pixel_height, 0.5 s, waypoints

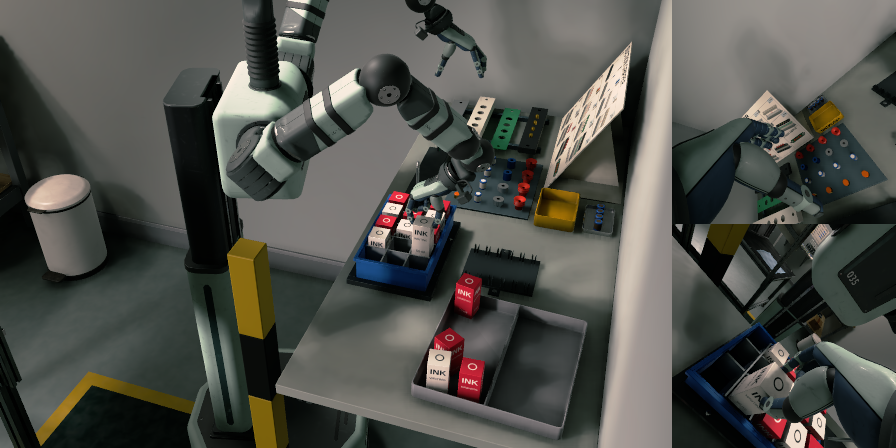R 159 938 1306, -2 100 -2, -94 -1 35, 22, tips 13 15 104, 13 63 105, 6 38 52, -9 36 46. L 264 732 1611, 0 100 0, -100 0 10, 81, tips 13 10 103, 18 -89 104, 3 -89 105, -11 -90 102. Base. Camera 1076, -2 58 81, 100 3 0

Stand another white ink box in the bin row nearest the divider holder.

R423236099500500500485t501516497i501484497m500500500r500500500 L459072344 B500500500
